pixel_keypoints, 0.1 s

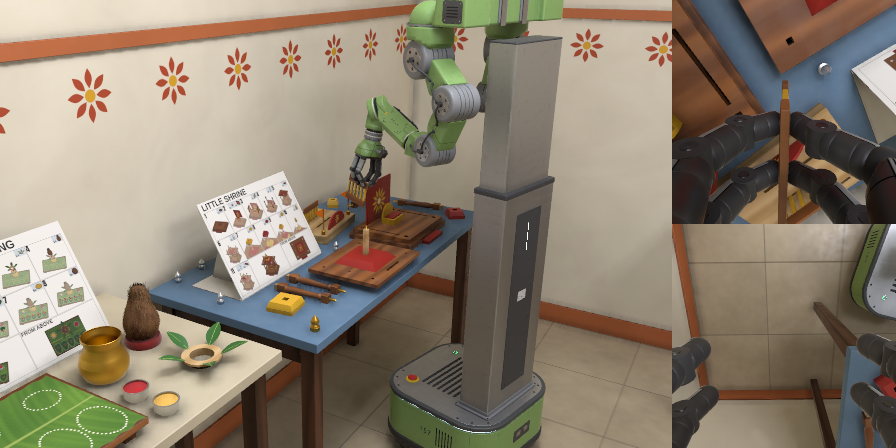R 735 -317 2707, 0 94 34, -50 29 -81, 93, tips 18 -55 147, 18 55 147, -18 54 147, -18 -54 147. L 91 -138 2346, -20 94 29, -86 -2 -51, 0, tips 19 8 145, 18 -8 146, -18 -8 146, -18 8 146. Base. Camera 895, 0 -94 -34

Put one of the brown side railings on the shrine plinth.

R690331500691373502683381498t500500500i500500500m500501500r500500500 L550394502540445498544445500t500475485i500534476m500537474r500463474 B500500500
